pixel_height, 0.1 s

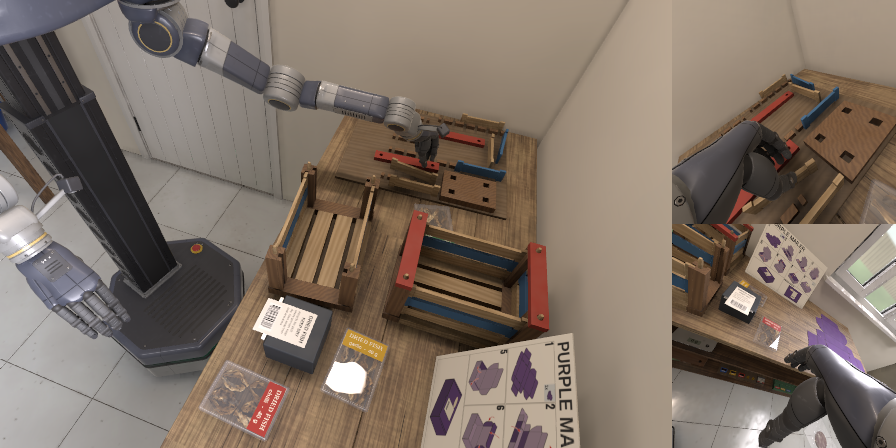R -376 632 307, 0 100 0, 82 0 -57, 96, tips 15 -12 123, 21 106 124, 4 106 125, -13 107 122, -28 104 102. L 316 734 834, 23 97 -12, -59 4 -81, 19, tips 15 -29 125, 21 -64 126, 4 -63 126, -13 -65 122, -28 -66 110. Base. Camera 826, 5 78 62, 100 -6 0

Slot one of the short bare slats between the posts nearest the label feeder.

R099300194 L426160086t500500500m500501500r500500500l500500500 B500500500
